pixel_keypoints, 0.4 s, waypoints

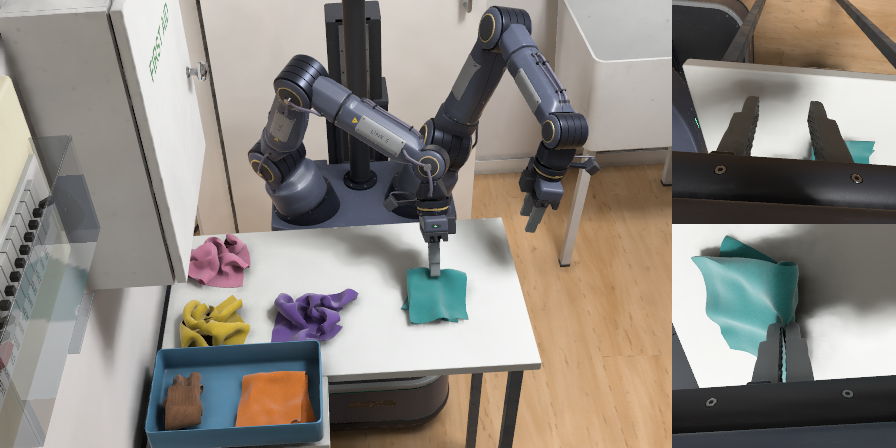R 205 94 1763, 6 97 23, 0 -23 97, 3. L 401 -11 1763, -16 75 65, 3 66 -75, 42. Base. Camera 2169, -5 -75 -66

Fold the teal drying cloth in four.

R593474520596559518594557515 L709423500693505500687476500 B501501500
